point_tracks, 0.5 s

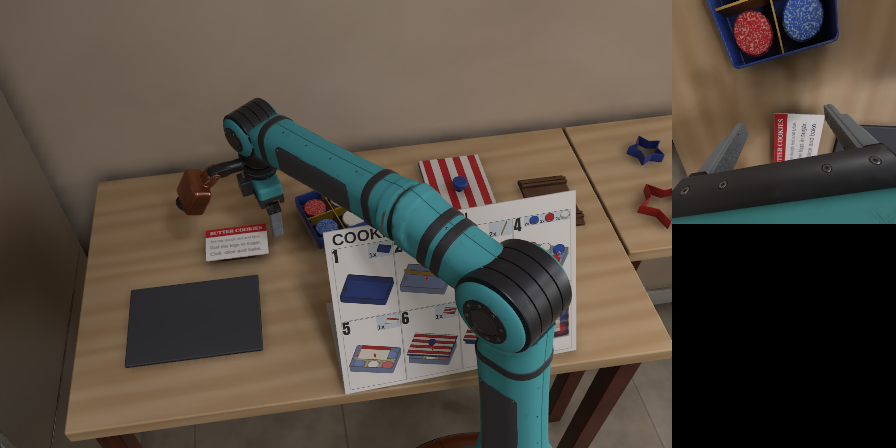R -136 -25 1360, 4 64 76, 39 69 -61, 98. Base. Camera 1088, -3 -65 -76
0: (259.5, 168.3, 1.269)
1: (257.6, 190.9, 1.396)
2: (277.2, 231.2, 1.324)
base: (0.000, 0.000, 0.000)

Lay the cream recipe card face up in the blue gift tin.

0: (221.9, 183.0, 1.250)
1: (230.7, 203.2, 1.379)
2: (232.9, 248.4, 1.303)
